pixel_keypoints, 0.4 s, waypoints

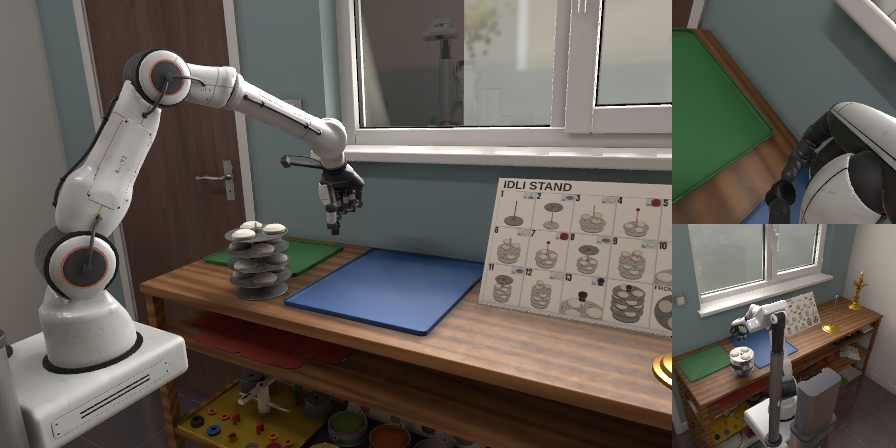R -1 10 1407, 6 96 26, 17 -27 95, 11, tips 25 43 155, 25 87 157, 9 64 89, -14 61 80, -31 60 72. Base. Camera 1312, -6 -97 -25

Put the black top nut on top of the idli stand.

R471428473476495477474493470t501512496i502490495m500500500r500500500l501500500 B500500500
